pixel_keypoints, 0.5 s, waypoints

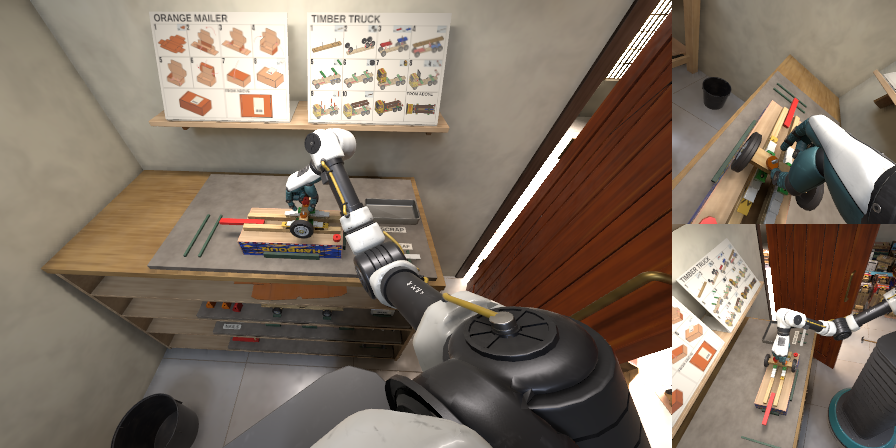R -100 -50 729, 0 70 71, -100 -4 3, 17, tips 15 24 124, 15 70 126, 6 43 74, -10 41 66, -21 39 59. Base. Head -33 46. Camera 689, 0 -69 -72

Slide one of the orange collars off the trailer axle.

R462435528471483526463483525t500507501i500491500m500500500r500500500l500500500 B500500500 E503499
